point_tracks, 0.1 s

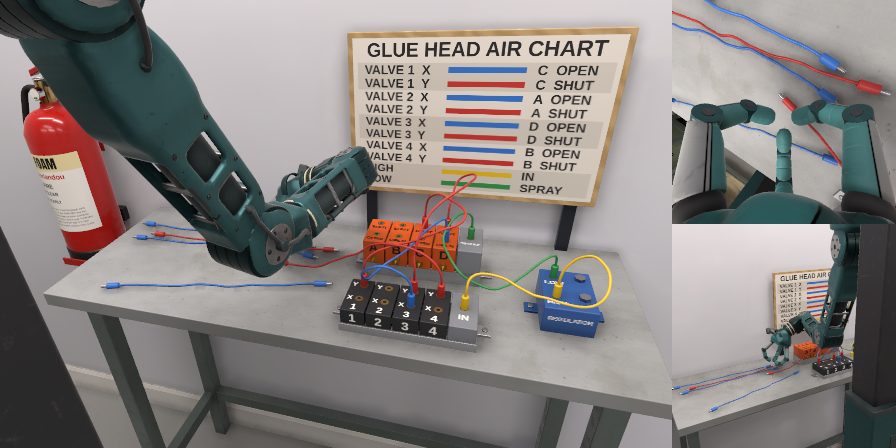R -103 38 932, -33 73 60, 83 53 -18, 22, tips 0 -20 136, 16 9 136, -16 10 136. Base. Camera 534, -5 -87 -48
0: (301.0, 196.7, 0.859)
1: (276.0, 236.2, 0.936)
2: (292.6, 247.1, 0.928)
3: (0.000, -0.020, 0.136)
4: (0.016, 0.009, 0.136)
5: (-0.016, 0.010, 0.136)
base: (0.000, 0.000, 0.000)

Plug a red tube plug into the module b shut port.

0: (299.3, 207.2, 0.872)
1: (274.6, 244.8, 0.949)
2: (292.1, 256.2, 0.941)
4: (0.017, 0.010, 0.136)
5: (-0.018, 0.010, 0.137)
